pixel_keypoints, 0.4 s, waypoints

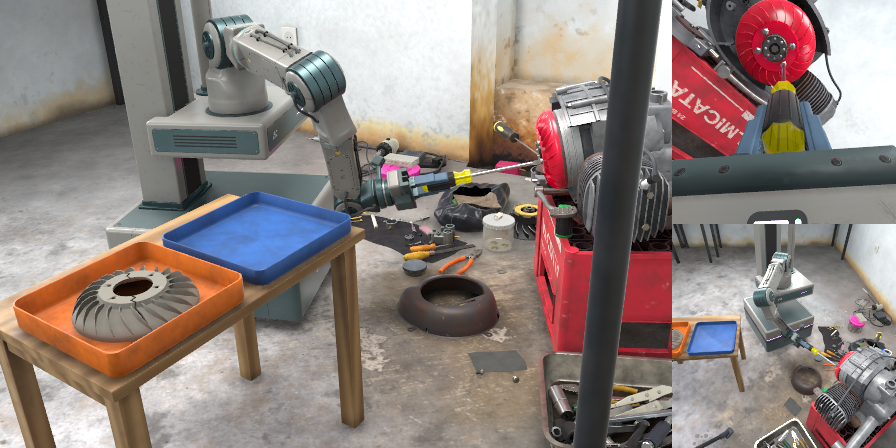R 244 -95 1617, 96 -17 -21, -27 -45 -85, 31. Base. Camera 952, -6 -91 -42

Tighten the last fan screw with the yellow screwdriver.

R555451502607443500605429505 B500500500
